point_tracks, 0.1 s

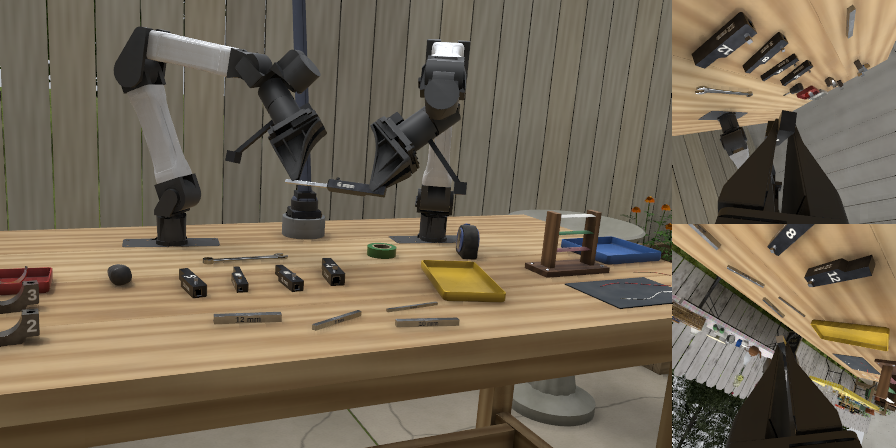R -78 -88 1206, 45 79 -41, 24 34 91, 5. L 71 -63 1149, -81 58 -2, -24 -36 -90, 12. Camera 360, 5 -98 -21
0: (266.0, 126.6, 1.256)
1: (290.4, 172.0, 1.195)
2: (294.4, 177.5, 1.217)
10: (431.5, 146.7, 1.151)
11: (374.0, 182.9, 1.134)
12: (377.3, 190.3, 1.163)

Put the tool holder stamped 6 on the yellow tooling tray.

0: (269.8, 127.6, 1.253)
1: (294.8, 173.3, 1.194)
2: (298.1, 177.8, 1.212)
10: (432.5, 146.3, 1.150)
11: (375.7, 184.1, 1.137)
12: (377.9, 189.1, 1.157)
